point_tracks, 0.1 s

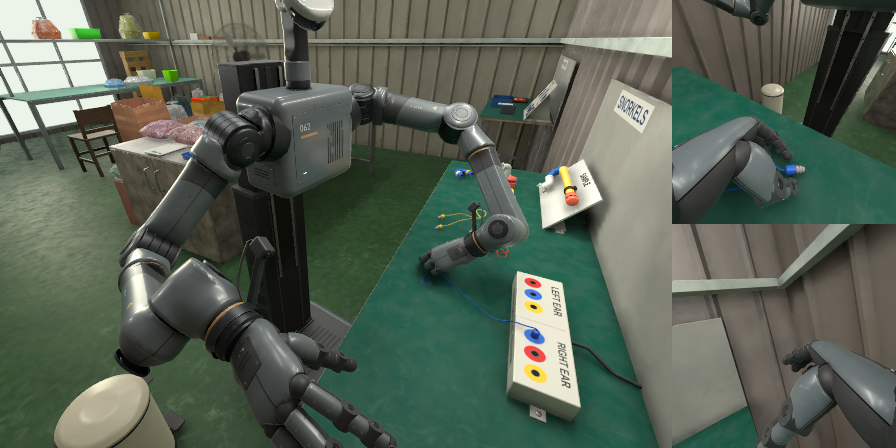R 23 180 317, 86 46 24, 16 20 -97, 96, tips 17 -13 122, 29 106 123, 6 107 125, -18 107 121. L 272 106 885, -8 36 93, 92 -33 21, 14, tips 17 -25 123, 25 -67 125, 6 -44 75, -13 -40 66. Base. Camera 559, 0 -86 -51
0: (249.1, 357.4, 0.288)
1: (346.4, 363.3, 0.373)
2: (373.1, 451.7, 0.261)
3: (0.017, -0.013, 0.122)
4: (0.029, 0.106, 0.123)
5: (0.006, 0.107, 0.125)
6: (-0.018, 0.107, 0.121)
10: (448.1, 248.0, 0.774)
11: (435.5, 258.0, 0.889)
12: (425.4, 262.3, 0.882)
13: (0.017, -0.025, 0.123)
14: (0.025, -0.067, 0.125)
15: (0.006, -0.044, 0.075)
16: (-0.013, -0.040, 0.066)
base: (0.000, 0.000, 0.000)

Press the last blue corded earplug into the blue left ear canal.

0: (249.0, 357.4, 0.288)
1: (346.3, 363.3, 0.373)
2: (373.0, 451.6, 0.261)
10: (448.0, 249.0, 0.776)
11: (435.4, 258.9, 0.890)
12: (425.2, 263.2, 0.883)
14: (0.026, -0.068, 0.125)
16: (-0.014, -0.041, 0.066)
